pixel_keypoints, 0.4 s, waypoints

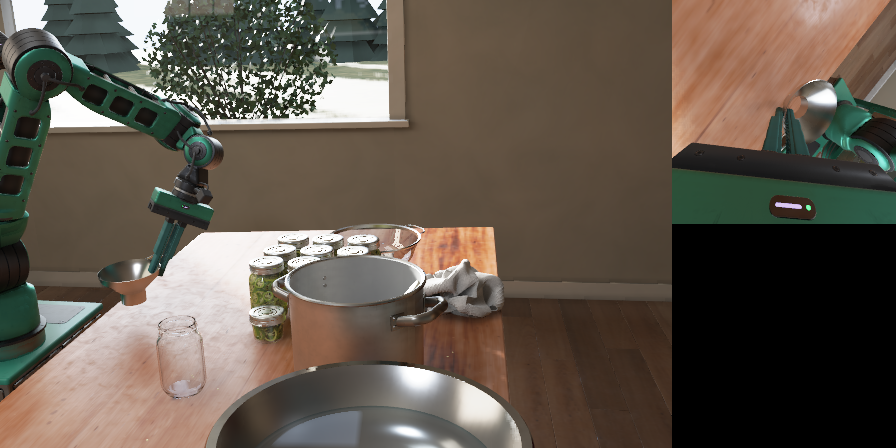R -390 97 1603, -39 92 8, -83 -31 -47, 7. Camera 622, -4 -96 -28

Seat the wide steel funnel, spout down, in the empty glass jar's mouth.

R342452464328534459320530458
